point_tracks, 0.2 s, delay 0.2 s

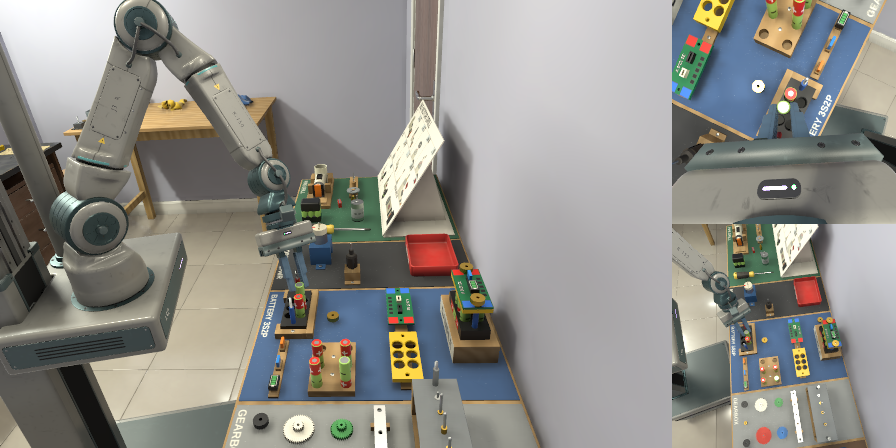R -78 122 928, 26 96 3, -89 26 -38, 17. Base. Camera 623, -6 -88 -48
0: (281.4, 226.2, 0.924)
1: (305.2, 279.8, 0.935)
2: (288.5, 285.3, 0.921)
base: (0.000, 0.000, 0.000)

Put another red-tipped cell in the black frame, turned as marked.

0: (282.0, 231.1, 0.930)
1: (304.9, 284.5, 0.940)
2: (290.1, 289.5, 0.928)
